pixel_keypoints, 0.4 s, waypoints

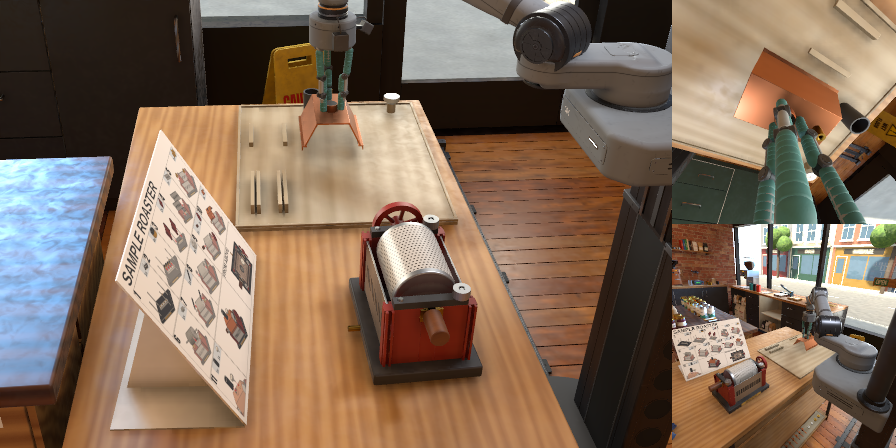R -11 -272 1817, -2 85 53, -97 -15 19, 30. Base. Camera 877, 2 -84 -54

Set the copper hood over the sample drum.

R509241416517326419498322419 B500500500
